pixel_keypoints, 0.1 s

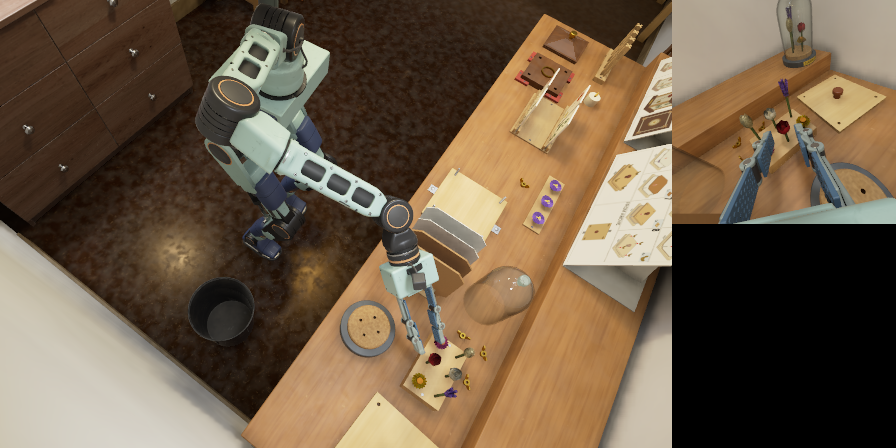R 192 238 876, 30 92 25, -89 37 -28, 38. Base. Camera 991, 11 -42 -90

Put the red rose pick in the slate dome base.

R579608508605674507582692507 B500500500
